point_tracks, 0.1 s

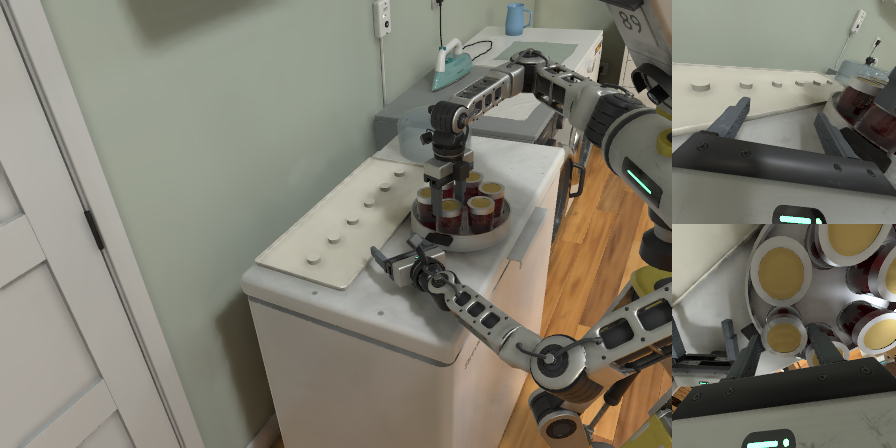R 255 -45 1267, 11 84 54, 77 -41 49, 64. L 132 48 1245, -38 -39 84, 91 -29 28, 90. Base. Camera 1619, -10 -84 -54
0: (447.9, 155.2, 1.203)
1: (435.0, 210.5, 1.246)
2: (460.0, 195.8, 1.288)
10: (422.0, 268.9, 1.144)
11: (415.9, 237.0, 1.261)
12: (372.1, 252.1, 1.230)
base: (0.000, 0.000, 0.000)

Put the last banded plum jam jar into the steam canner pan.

0: (448.0, 155.1, 1.202)
1: (434.3, 211.0, 1.245)
2: (460.9, 195.3, 1.289)
10: (422.0, 268.9, 1.144)
11: (415.9, 236.9, 1.260)
12: (372.1, 252.0, 1.230)
